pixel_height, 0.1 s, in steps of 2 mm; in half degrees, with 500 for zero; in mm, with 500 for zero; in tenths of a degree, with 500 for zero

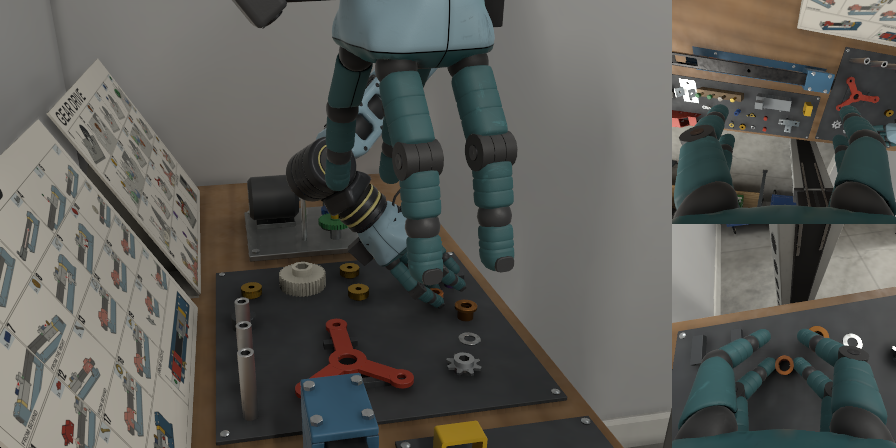R 133 403 748, 70 71 0, -1 0 -100, 27, tips 18 -22 131, 19 22 131, -19 18 132, -19 -17 132. L 37 131 337, 0 100 0, -31 0 95, 112, tips 19 66 131, 19 -66 131, -19 -66 131, -19 66 131. Base. Camera 1286, -1 39 92, 100 2 0

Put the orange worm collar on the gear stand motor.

R442282441500500500499t500500500i500500500m500495499r500507498 L404201578 B500500500
